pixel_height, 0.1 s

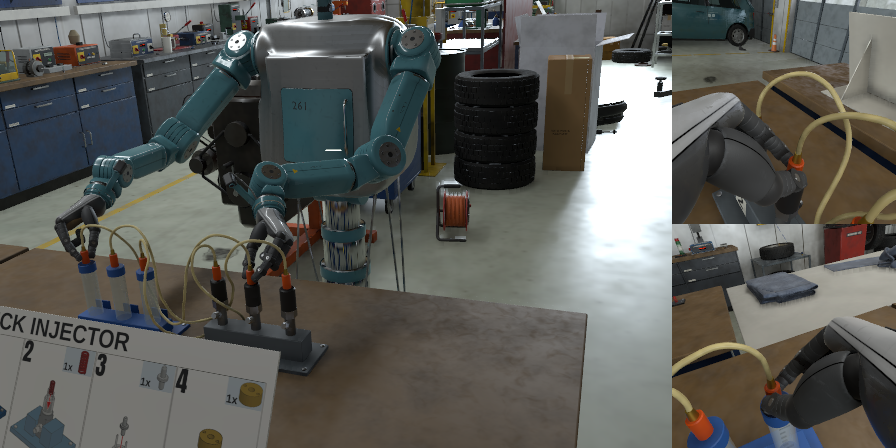R -524 472 1218, 35 66 -67, -88 0 -47, 1, tips 16 36 124, 16 58 126, 7 45 62. L -172 473 1082, -46 65 -61, -77 5 64, 1, tips 17 -36 124, 16 -58 126, 6 -45 63. Base. Camera 630, -2 34 94, 100 5 0

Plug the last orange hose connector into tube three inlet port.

R083253156500500500499t501504499i501497499m500499500 L252273155500500500499t501496499i500503499m500500500 B500500500
